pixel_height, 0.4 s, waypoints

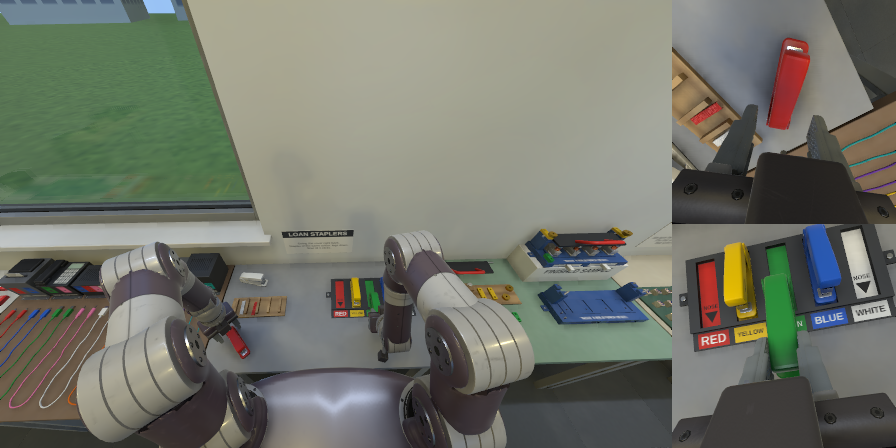R 150 779 340, -1 78 62, 100 0 2, 28. L -362 790 283, 0 100 1, -68 0 -73, 52. Base. Camera 893, 0 70 71, 100 0 0

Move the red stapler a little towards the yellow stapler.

R375300101499499499490 L236342077500501500500 B500500500
